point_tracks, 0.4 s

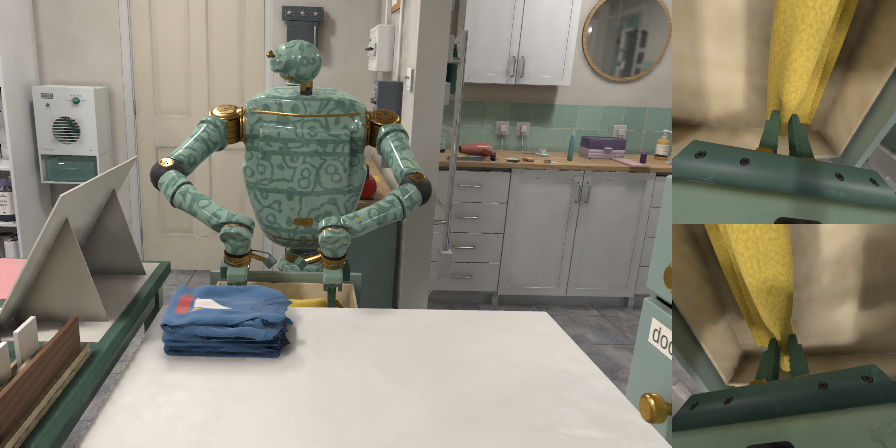R -252 200 1521, -5 88 47, 5 47 -88, 14. L -13 205 1537, -4 87 49, -2 -49 87, 14. Base. Camera 1346, 3 -96 -26
0: (237.6, 260.4, 1.465)
1: (239.5, 295.6, 1.536)
2: (238.3, 303.2, 1.506)
10: (331.9, 262.5, 1.478)
11: (330.0, 296.5, 1.552)
12: (330.2, 304.3, 1.522)
base: (0.000, 0.000, 0.000)

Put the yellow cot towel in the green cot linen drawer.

0: (237.1, 270.4, 1.452)
1: (238.3, 309.1, 1.510)
2: (237.2, 314.7, 1.485)
10: (331.8, 272.5, 1.466)
11: (329.9, 310.3, 1.526)
12: (330.1, 316.0, 1.501)
